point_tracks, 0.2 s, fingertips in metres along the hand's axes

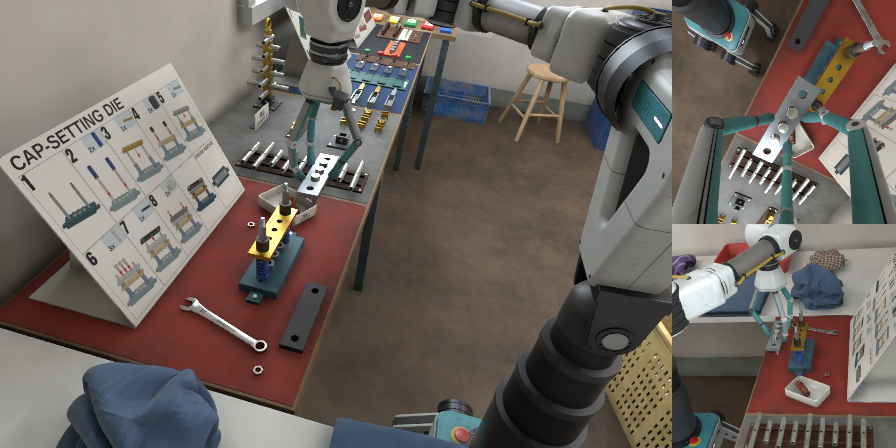R -31 -95 852, -9 79 60, -96 -22 15, 48, tips 0 -23 198, 26 22 199, -27 22 199. Base. Camera 597, 9 -79 -60
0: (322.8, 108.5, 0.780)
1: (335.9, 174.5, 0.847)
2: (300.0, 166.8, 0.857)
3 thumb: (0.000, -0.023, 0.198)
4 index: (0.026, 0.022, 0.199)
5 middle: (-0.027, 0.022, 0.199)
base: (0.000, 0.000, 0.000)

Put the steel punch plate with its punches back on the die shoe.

0: (298.7, 85.6, 0.707)
1: (310.7, 159.0, 0.775)
2: (280.4, 152.5, 0.783)
3 thumb: (0.000, 0.004, 0.189)
4 index: (0.020, 0.005, 0.197)
5 middle: (-0.021, 0.005, 0.197)
